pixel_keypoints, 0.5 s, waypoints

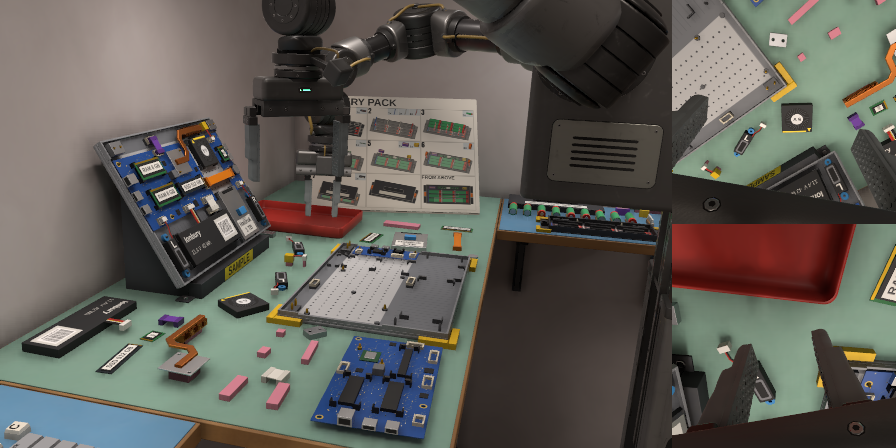R -30 -28 1349, -5 98 17, 100 4 6, 42. L -52 -74 889, -3 96 27, -91 9 -40, 110. Base. Camera 1222, 3 -96 -27

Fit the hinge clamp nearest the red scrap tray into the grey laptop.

R436396525418479526446484512 L462281500 B500500500
